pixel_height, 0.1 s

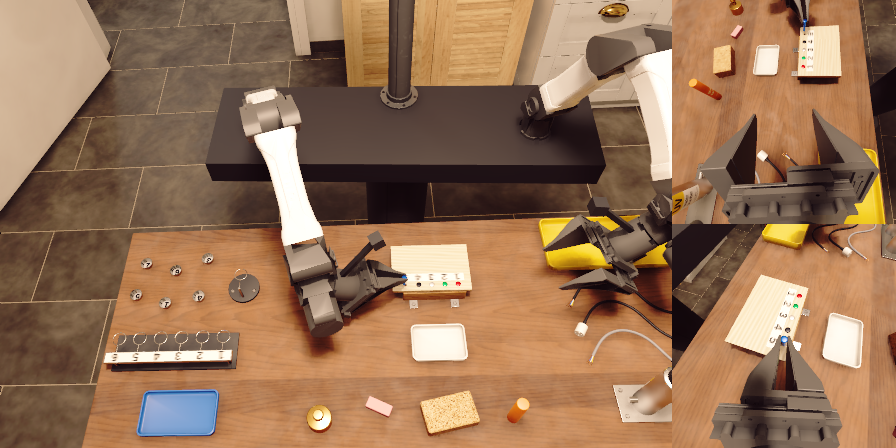R 54 933 486, 75 63 20, 24 3 -97, 9. L 318 863 462, -70 71 -13, -13 5 99, 75. Camera 1008, -6 83 55, 100 7 0

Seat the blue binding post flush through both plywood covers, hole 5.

R401277070500500502491 L557265145500500500499
